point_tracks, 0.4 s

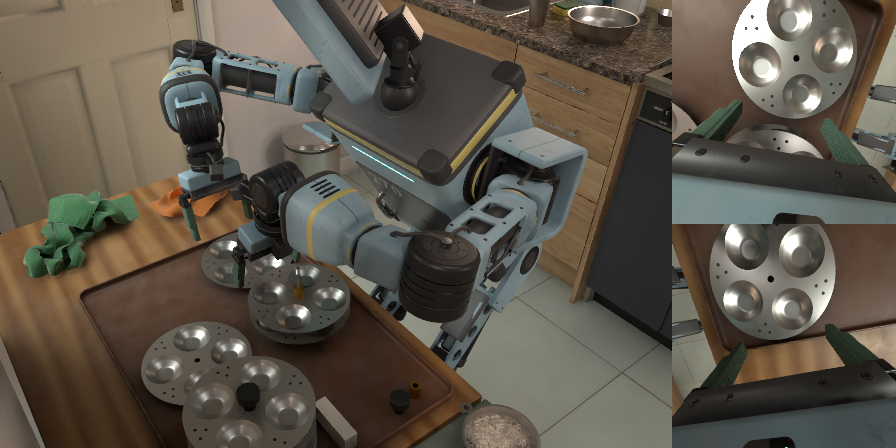R -228 -2 1266, 15 90 41, -80 36 -49, 110. L -125 79 1157, -16 66 74, 80 -35 48, 110. Base. Camera 796, 0 -81 -59
0: (207.2, 166.3, 1.217)
1: (249.3, 210.8, 1.298)
2: (192.2, 234.2, 1.235)
10: (272.4, 222.8, 1.069)
11: (296.4, 252.7, 1.189)
12: (235.8, 280.1, 1.126)
base: (0.000, 0.000, 0.000)

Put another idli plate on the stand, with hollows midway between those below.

0: (207.7, 167.3, 1.218)
1: (249.7, 211.8, 1.299)
2: (192.7, 235.1, 1.236)
10: (272.7, 224.6, 1.070)
11: (296.7, 254.1, 1.190)
12: (236.3, 281.7, 1.127)
